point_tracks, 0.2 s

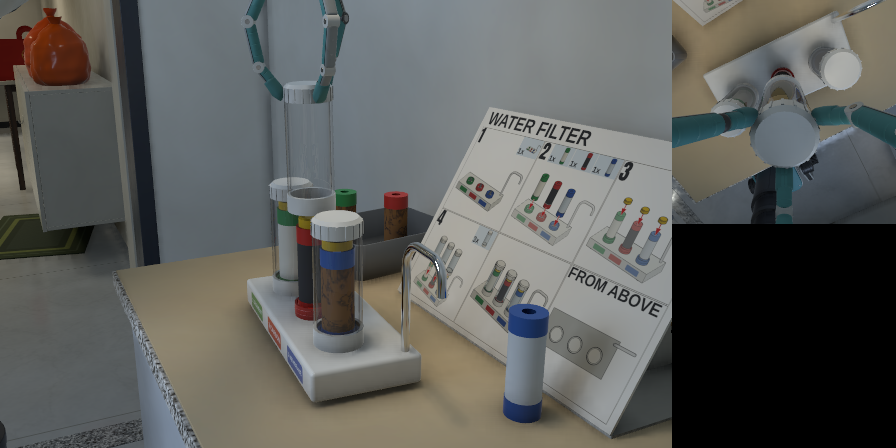R -32 -154 826, 1 96 28, -57 24 -79, 49, tips 0 -30 198, 27 16 199, -27 16 199. Base. Camera 409, -1 -96 -29
0: (304.5, -21.9, 0.792)
1: (324.6, 85.9, 0.853)
2: (288.7, 91.6, 0.799)
3: (0.000, -0.030, 0.198)
4: (0.027, 0.016, 0.199)
5: (-0.027, 0.016, 0.199)
base: (0.000, 0.000, 0.000)

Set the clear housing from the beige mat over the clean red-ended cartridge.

0: (304.6, 10.7, 0.801)
1: (321.2, 115.7, 0.857)
2: (293.2, 121.9, 0.814)
3: (0.000, -0.011, 0.193)
4: (0.001, 0.000, 0.190)
5: (-0.001, 0.000, 0.190)
